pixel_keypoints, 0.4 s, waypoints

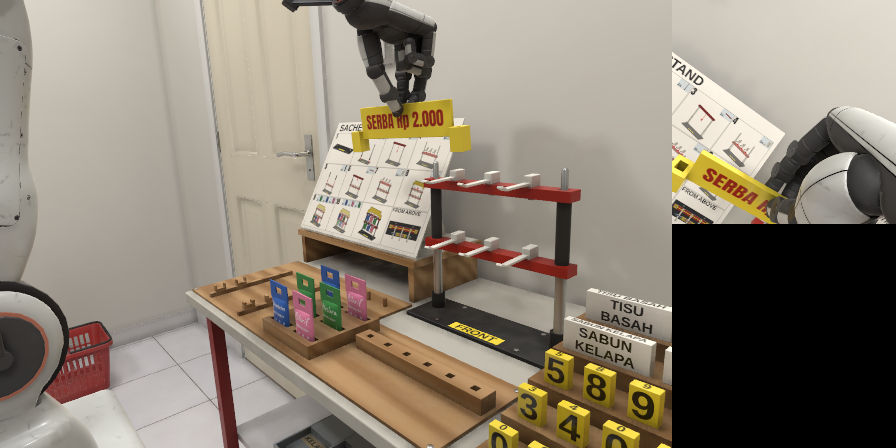R 116 -214 859, 23 91 34, 77 -38 51, 1, tips 21 55 176, 34 76 178, 9 78 177, -14 61 79, -31 59 72. Base. Camera 376, -7 -97 -22

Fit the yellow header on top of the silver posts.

R624196379632316385638313383t503519494i498490496m499492496r500500500l501500500 B500500500
